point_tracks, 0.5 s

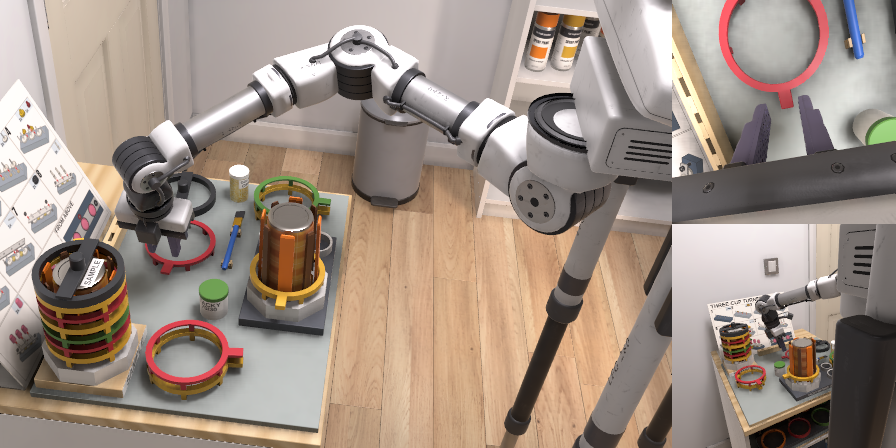R -287 37 1353, -3 55 84, 98 18 -8, 29. Base. Camera 1005, 8 -76 -64
0: (151.7, 204.6, 1.253)
1: (149.0, 242.8, 1.355)
2: (177.3, 248.0, 1.351)
base: (0.000, 0.000, 0.000)

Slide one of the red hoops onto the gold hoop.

0: (153.6, 225.4, 1.280)
1: (150.7, 261.4, 1.382)
2: (178.6, 266.5, 1.378)
